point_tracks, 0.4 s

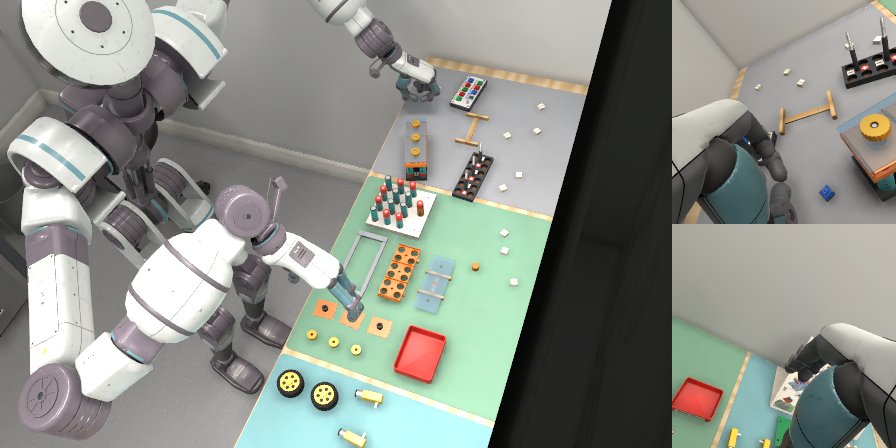R -23 131 1322, 14 56 81, 83 38 -40, 119, tips 21 -14 152, 30 130 154, 6 130 155. L 246 -366 2034, 13 57 81, -99 2 14, 0, tips 24 -46 133, 27 -71 135, 9 -54 92. Base. Camera 1558, -14 -56 -82
0: (313.0, 258.7, 1.224)
1: (293.9, 276.3, 1.350)
2: (353.7, 306.7, 1.294)
3: (0.021, -0.014, 0.152)
4: (0.030, 0.130, 0.154)
5: (0.006, 0.130, 0.155)
10: (417.0, 68.6, 1.936)
11: (414.9, 99.3, 2.035)
12: (421.7, 99.0, 2.032)
13: (0.024, -0.046, 0.133)
14: (0.027, -0.071, 0.135)
15: (0.009, -0.054, 0.092)
base: (0.000, 0.000, 0.000)

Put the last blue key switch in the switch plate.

0: (312.9, 258.5, 1.224)
1: (293.9, 276.2, 1.350)
2: (353.7, 306.5, 1.294)
10: (412.7, 79.9, 1.949)
11: (411.1, 110.8, 2.046)
12: (417.3, 108.5, 2.047)
13: (0.025, -0.046, 0.133)
15: (0.009, -0.054, 0.093)
